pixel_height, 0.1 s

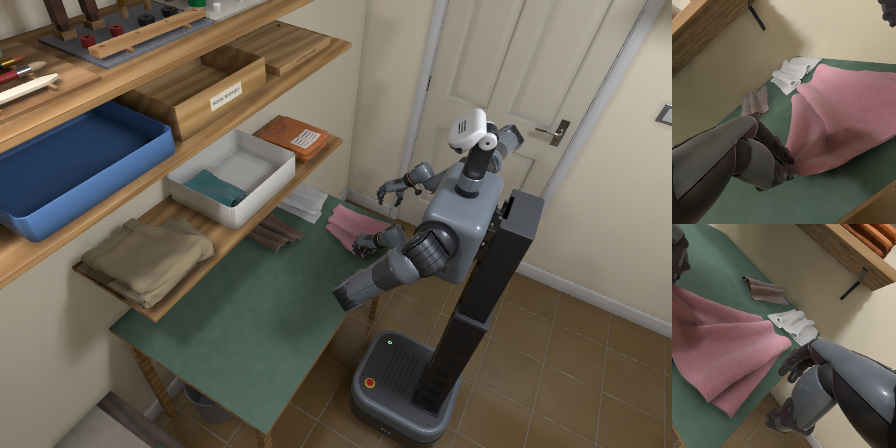R 321 1261 1404, -5 100 2, -98 -5 21, 50, tips 17 13 124, 27 80 125, 6 80 125, -16 80 121. L 200 1299 1135, -4 100 3, 84 5 -54, 0, tips 16 -40 124, 24 -56 126, 6 -58 124, -13 -49 121. Base. Camera 1365, 5 71 70, 100 -7 0

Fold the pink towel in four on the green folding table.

R387204100501502501501t500500500i500500500r500500500 L359255068500500500499t506467483i498525489m500508496r500500500
